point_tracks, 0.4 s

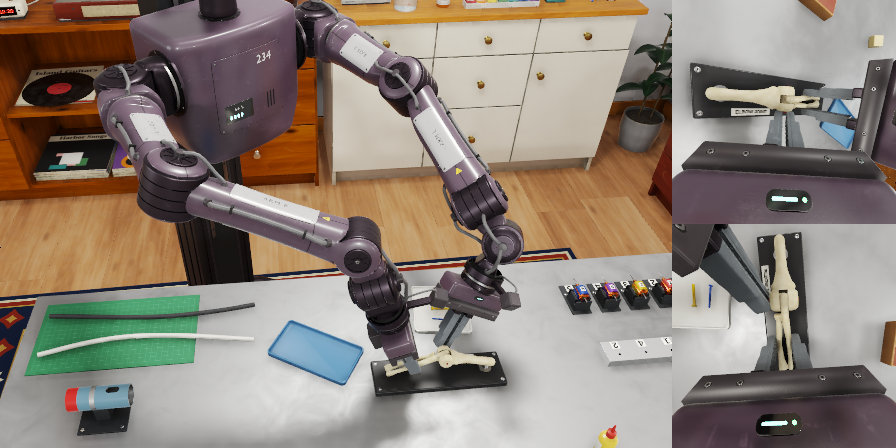R 133 239 1084, 36 69 63, 10 64 -76, 21. L 190 206 1096, -42 85 31, -88 -30 -37, 5. Camera 927, 0 -76 -65
0: (390.5, 318.7, 1.009)
1: (408.7, 349.8, 1.100)
2: (413.2, 369.0, 1.069)
10: (475.7, 283.7, 1.059)
11: (436.7, 337.8, 1.092)
12: (448.1, 341.0, 1.101)

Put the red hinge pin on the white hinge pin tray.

0: (390.4, 319.2, 1.009)
1: (408.8, 351.5, 1.098)
2: (412.8, 368.0, 1.071)
10: (474.7, 281.1, 1.064)
11: (437.1, 335.6, 1.097)
12: (446.3, 338.2, 1.104)
